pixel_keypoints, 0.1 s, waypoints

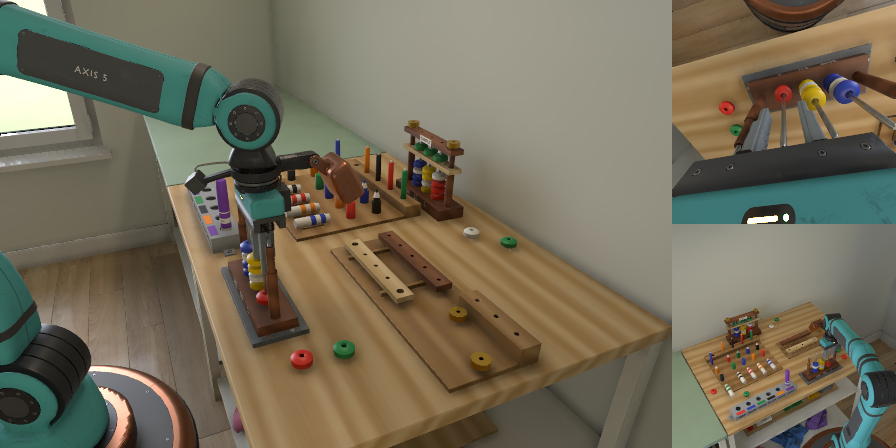R -112 52 769, 1 89 45, -39 -41 82, 38. Base. Camera 1258, -1 -89 -45

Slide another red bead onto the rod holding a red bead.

R420422487431545485420518491 B500499500
